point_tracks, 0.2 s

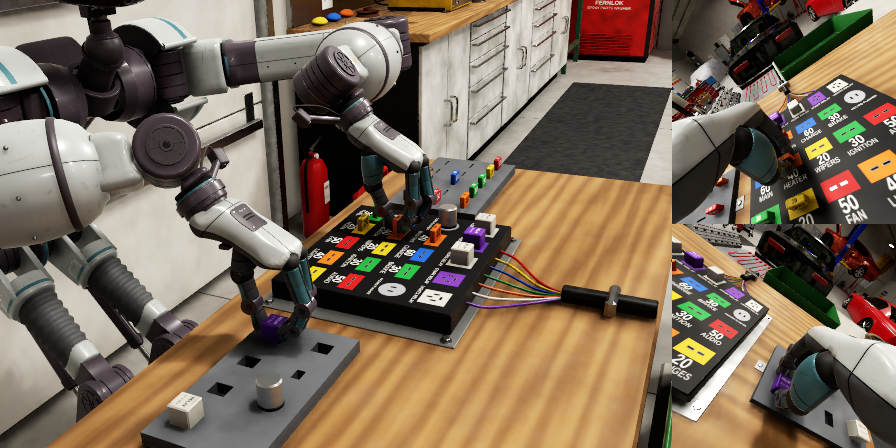R -79 123 947, 6 92 38, 89 12 -44, 23, tips 21 37 153, 34 80 155, 9 80 154. L 101 -9 1192, 9 92 37, -90 -8 43, 7, tips 21 -44 153, 34 -72 155, 9 -72 154. Base. Camera 525, -4 -92 -39
0: (264.3, 232.7, 0.902)
1: (259.6, 315.5, 0.956)
2: (287.9, 321.2, 0.938)
3: (0.021, 0.037, 0.153)
4: (0.034, 0.080, 0.155)
5: (0.009, 0.080, 0.154)
10: (392.3, 146.2, 1.148)
11: (389.3, 216.9, 1.198)
12: (405.0, 218.2, 1.186)
13: (0.021, -0.044, 0.153)
14: (0.034, -0.072, 0.155)
15: (0.009, -0.072, 0.154)
base: (0.000, 0.000, 0.000)

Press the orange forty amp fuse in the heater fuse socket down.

0: (264.5, 234.0, 0.902)
1: (264.5, 317.7, 0.954)
2: (283.1, 321.5, 0.942)
3: (0.023, 0.053, 0.149)
4: (0.033, 0.073, 0.153)
5: (0.009, 0.072, 0.151)
10: (392.4, 143.8, 1.146)
11: (388.9, 214.6, 1.197)
12: (405.4, 216.0, 1.184)
13: (0.021, -0.043, 0.153)
14: (0.034, -0.073, 0.155)
15: (0.009, -0.074, 0.154)
